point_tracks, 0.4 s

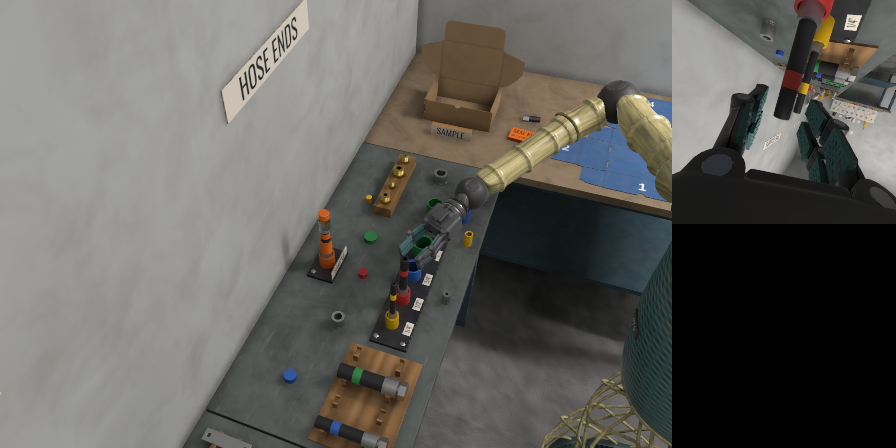R 196 75 1603, -70 67 -25, 68 51 -53, 47. Base. Camera 1388, -4 -69 -72
0: (442.9, 220.6, 1.633)
1: (402.2, 245.5, 1.621)
2: (422.0, 259.5, 1.585)
base: (0.000, 0.000, 0.000)

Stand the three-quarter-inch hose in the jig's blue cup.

0: (437.4, 208.1, 1.587)
1: (399.8, 240.0, 1.577)
2: (422.5, 250.7, 1.536)
